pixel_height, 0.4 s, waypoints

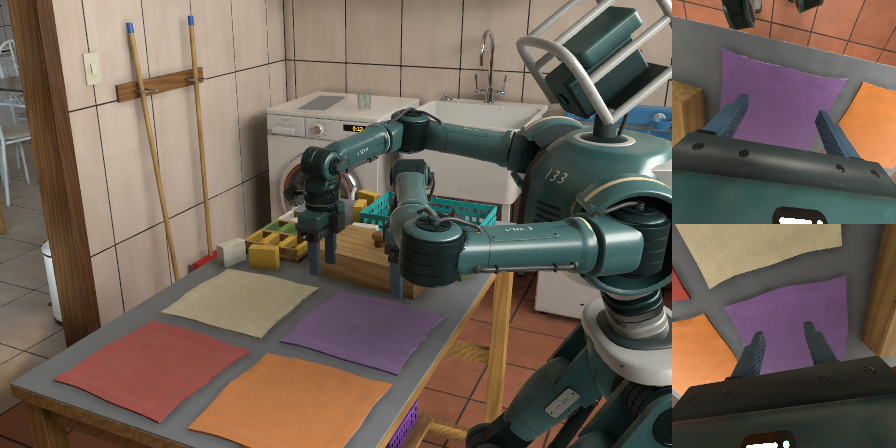R -34 564 1277, 0 100 1, 48 -1 88, 51. L 127 565 1189, 0 100 0, -48 0 -88, 89. Base. Camera 693, 0 35 94, 100 1 0

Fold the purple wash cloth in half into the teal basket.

R323283081500501500500 L406302081500501500482
